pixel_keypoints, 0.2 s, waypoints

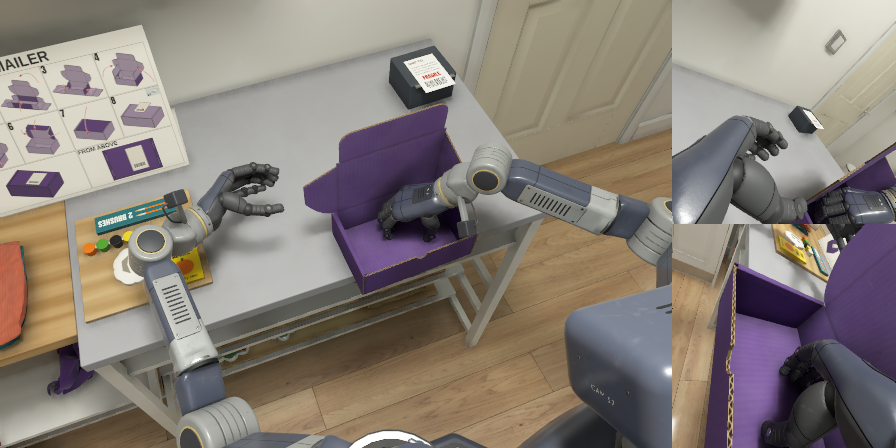R 144 22 1062, 2 56 83, -99 -12 10, 59, tips 15 10 124, 21 83 125, 4 83 125, -12 84 122, -27 85 109. L -111 -59 953, 96 -1 29, 17 82 -55, 62, tips 15 -9 124, 21 -87 126, 4 -86 125, -12 -86 122, -28 -88 109. Base. Camera 1715, -2 -56 -83

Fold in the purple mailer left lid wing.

R577467513589523511553516511t498504500i499502500m500503501r500500500l500500500 L377427520446454522441405517t500501500i500501500m500500500r500500500l500500500 B500500500
